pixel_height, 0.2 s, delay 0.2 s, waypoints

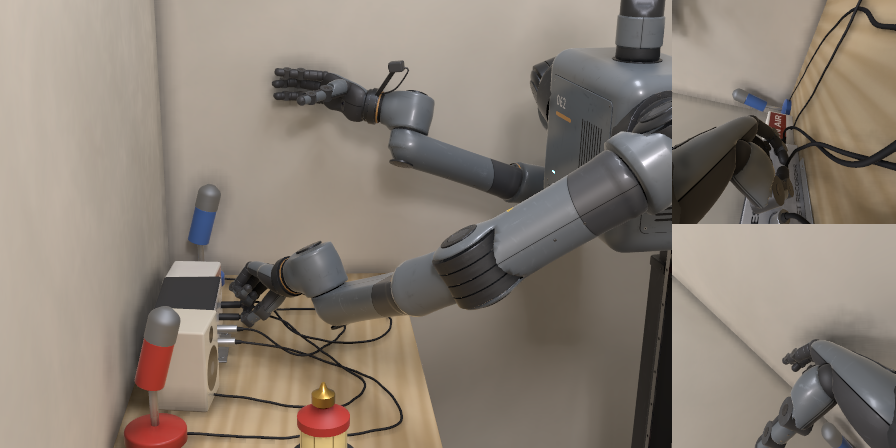R -79 342 1755, -92 -3 -39, -38 -16 91, 96, tips 17 -13 122, 29 106 124, 6 107 125, -18 107 121. L -162 690 1538, -64 77 5, 22 24 -94, 0, tips 17 -36 108, 24 -53 109, 6 -44 71, -13 -40 63. Camera 735, 0 32 95, 100 0 0

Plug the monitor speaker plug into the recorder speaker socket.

R291088392 L235317043500499499500t502488494i499511493m500500497r500500497
